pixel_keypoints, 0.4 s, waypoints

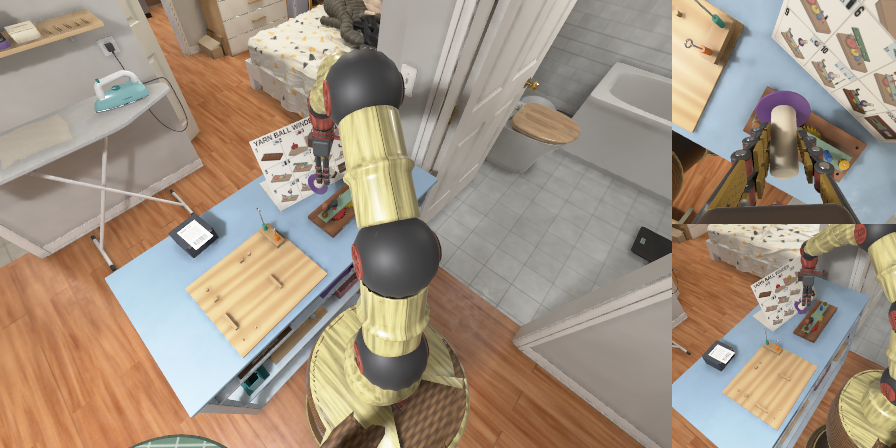R -41 -174 1009, -2 57 82, 17 -81 56, 33. Base. Camera 967, 0 -56 -83

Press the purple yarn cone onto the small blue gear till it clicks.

R509375547509420547506409538 B500500500
